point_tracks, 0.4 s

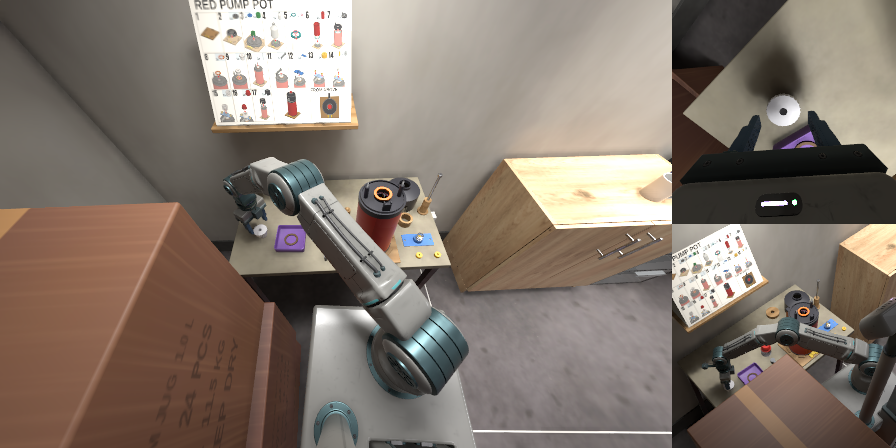R -315 2 903, 0 59 81, 52 -69 50, 68. Base. Head 2 54. Camera 1512, 0 -58 -81
0: (247.2, 203.9, 0.806)
1: (249.0, 231.2, 0.881)
2: (264.2, 216.1, 0.925)
base: (0.000, 0.000, 0.000)
head: (0.038, 0.948)

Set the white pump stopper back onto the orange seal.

0: (248.5, 205.9, 0.814)
1: (250.0, 232.7, 0.889)
2: (265.0, 217.7, 0.933)
